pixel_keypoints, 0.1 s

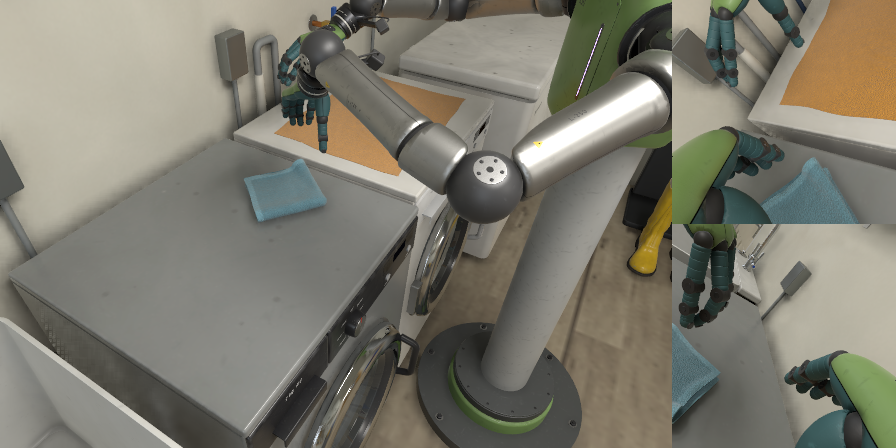R -65 -329 1082, -30 82 49, -78 8 -62, 96, tips 15 -12 123, 21 106 124, 4 106 125, -13 107 122, -28 102 103. L -44 -184 935, -1 76 64, 33 61 -72, 96, tips 15 12 123, 21 -104 125, 4 -106 126, -13 -107 122, -28 -105 102. Camera 634, 1 -76 -65

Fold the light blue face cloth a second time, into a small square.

R486210500491292500451284500t500500500i500500500m500500500r500500500 L478267455489379457471338461t500500500i500499500m500500500r500500500l500499500
